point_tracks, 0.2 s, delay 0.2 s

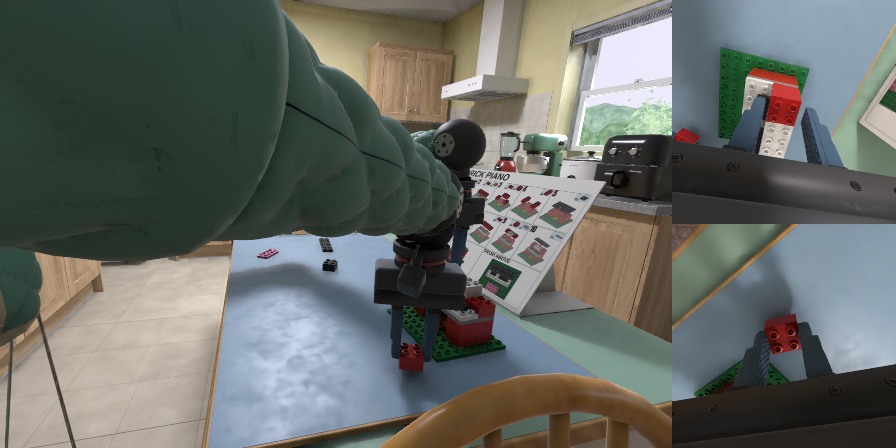R 103 171 449, -3 97 22, -99 -6 11, 31. L 201 69 604, -3 97 23, 95 -4 31, 40. Camera 309, 3 -97 -22
0: (418.1, 265.1, 0.422)
1: (428.9, 349.4, 0.446)
2: (391.6, 345.7, 0.451)
10: (450.9, 195.8, 0.576)
11: (457.1, 258.9, 0.613)
12: (429.9, 261.5, 0.594)

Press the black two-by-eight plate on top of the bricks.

0: (445.3, 219.4, 0.433)
1: (443.2, 302.7, 0.460)
2: (428.9, 302.4, 0.459)
10: (418.4, 180.9, 0.642)
11: (426.1, 238.7, 0.678)
12: (400.3, 240.3, 0.661)
